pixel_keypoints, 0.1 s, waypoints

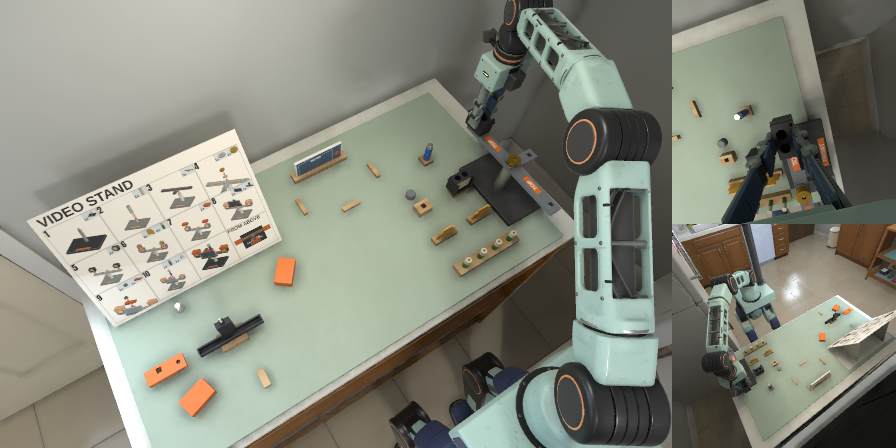R 351 -260 1065, -2 49 87, 86 -43 26, 26. Base. Camera 987, 0 -47 -88

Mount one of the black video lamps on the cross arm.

R659284502640342506646338499 B500500500
